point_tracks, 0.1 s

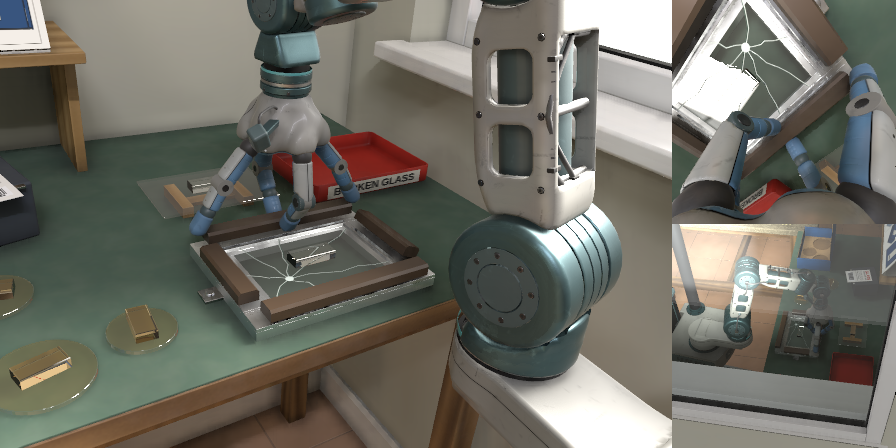R -71 -15 781, -8 88 47, -54 -43 72, 17, tips 0 -19 156, 110 0 149, 0 17 156, -110 0 149. Camera 1203, 8 -88 -47
0: (283.3, 122.3, 0.724)
1: (286.5, 217.8, 0.767)
2: (273.0, 205.7, 0.794)
3: (0.000, -0.019, 0.156)
4: (0.110, 0.000, 0.149)
5: (0.000, 0.017, 0.156)
6: (-0.110, 0.000, 0.149)

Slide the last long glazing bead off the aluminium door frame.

0: (282.8, 125.0, 0.728)
1: (283.1, 217.3, 0.777)
2: (275.0, 210.0, 0.793)
3: (0.000, 0.009, 0.139)
4: (0.104, 0.000, 0.153)
5: (0.000, -0.020, 0.127)
6: (-0.103, 0.000, 0.153)
